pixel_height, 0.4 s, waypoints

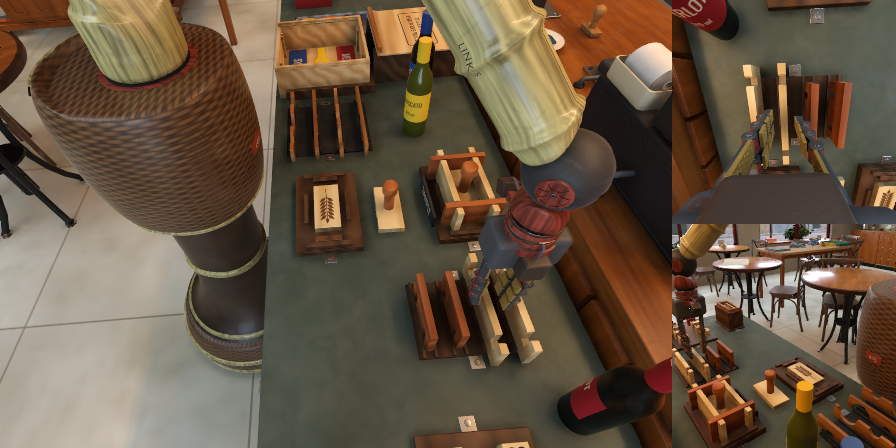R 217 557 270, 1 100 0, -100 1 -6, 34. Camera 645, -4 80 60, 100 6 0

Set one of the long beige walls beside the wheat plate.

R486298066500500500466
